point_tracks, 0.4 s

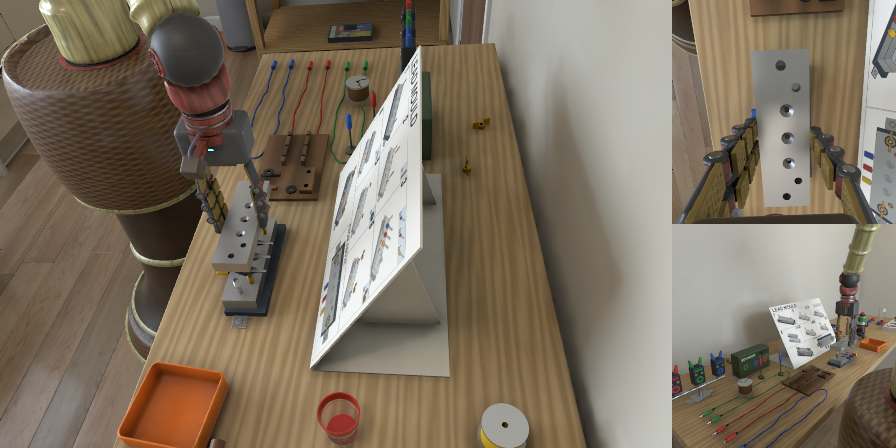R -148 -14 824, 9 68 72, 99 1 -14, 53. Camera 672, -10 -70 -71
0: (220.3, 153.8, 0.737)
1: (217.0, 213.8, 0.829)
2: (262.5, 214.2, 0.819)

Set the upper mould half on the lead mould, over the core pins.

0: (219.6, 165.8, 0.731)
1: (219.6, 225.6, 0.821)
2: (259.3, 225.8, 0.813)
